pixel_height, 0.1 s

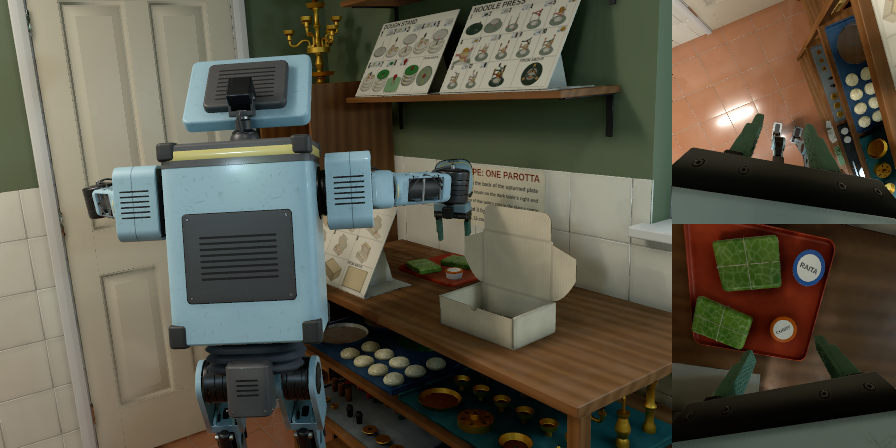R 351 511 2005, 3 100 6, 82 1 -57, 83. L -376 443 1837, 2 97 25, 100 0 -6, 55. Base. Camera 650, -1 21 98, 100 7 0

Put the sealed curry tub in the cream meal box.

R453247103501500500500 L220244207 B500500500
